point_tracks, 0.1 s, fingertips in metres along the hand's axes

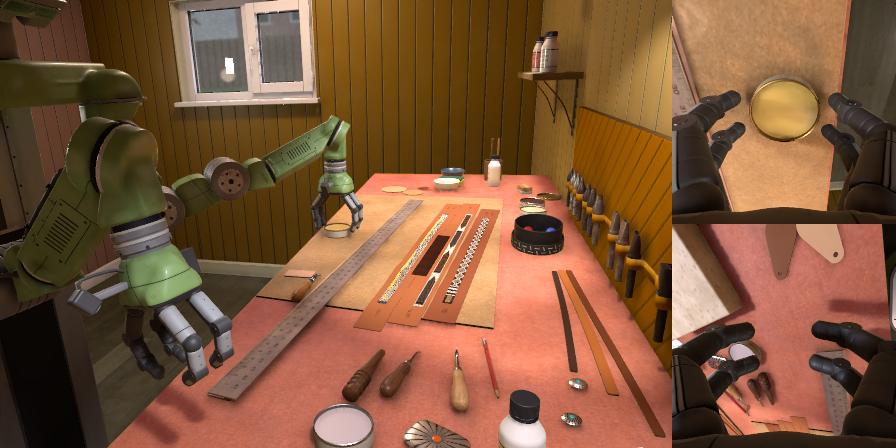R -168 171 563, 27 95 16, -75 10 65, 49, tips 18 -33 132, 18 32 132, -18 32 132, -18 -33 132. L 4 1 1372, 4 96 29, -92 -8 38, 85, tips 19 51 147, 18 -50 146, -18 -50 147, -18 50 147. Camera 433, -4 -96 -29
0: (153.8, 274.2, 0.544)
1: (205.6, 375.0, 0.540)
2: (171.9, 369.3, 0.585)
3 thumb: (0.018, -0.033, 0.132)
4 index: (0.018, 0.032, 0.132)
5 middle: (-0.018, 0.032, 0.132)
6 ring: (-0.018, -0.033, 0.132)
10: (334.9, 181.1, 1.337)
11: (319.5, 221.9, 1.392)
12: (354.3, 224.8, 1.352)
13 thumb: (0.019, 0.051, 0.147)
14 index: (0.018, -0.050, 0.146)
15 middle: (-0.018, -0.050, 0.147)
16 ring: (-0.018, 0.050, 0.147)

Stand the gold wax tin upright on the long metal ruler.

0: (153.8, 274.1, 0.544)
1: (205.7, 375.0, 0.540)
2: (171.8, 369.2, 0.585)
5 middle: (-0.018, 0.033, 0.132)
10: (335.0, 185.5, 1.341)
11: (319.7, 226.0, 1.396)
12: (354.3, 229.0, 1.356)
14 index: (0.018, -0.051, 0.146)
